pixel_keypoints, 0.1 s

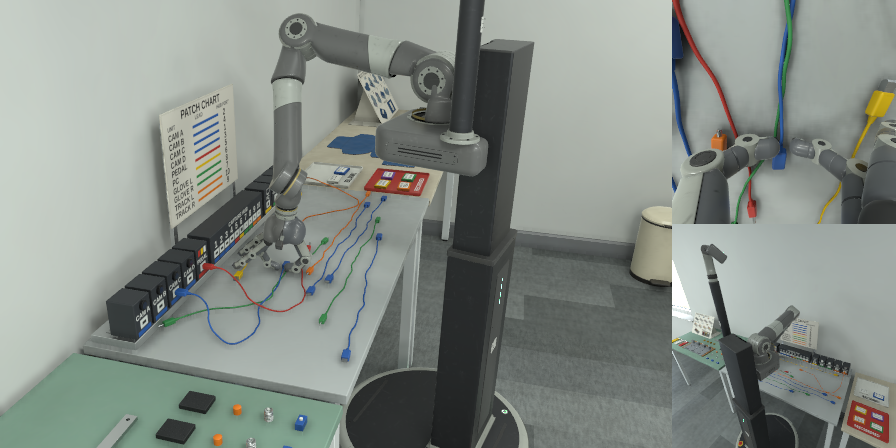R -150 126 1754, -10 86 50, -98 -16 8, 11, tips 0 -17 157, 30 122 159, 0 17 160, -30 125 157. Base. Camera 820, 1 -92 -40

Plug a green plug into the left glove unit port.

R448512500453568500439564501t500498502i500504496m500500500r500500500 B500500500
